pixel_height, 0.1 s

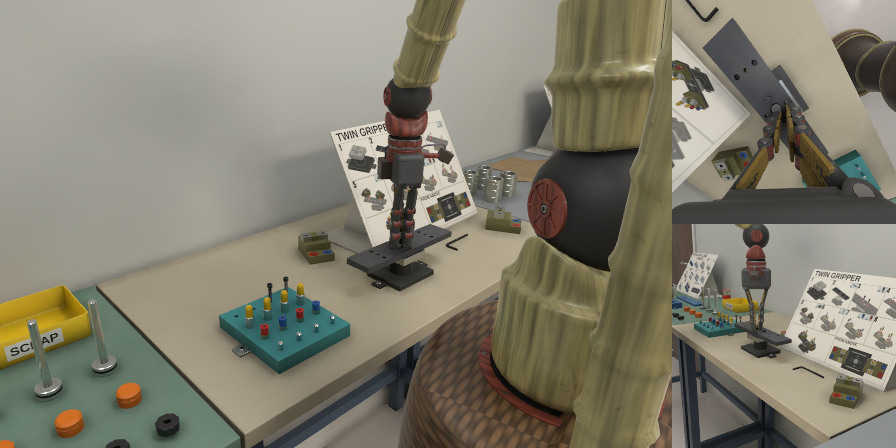R 130 411 934, 0 100 1, 17 1 -99, 7. Camera 504, 0 38 93, 100 -1 0

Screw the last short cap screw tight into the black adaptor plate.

R399237093500555501493
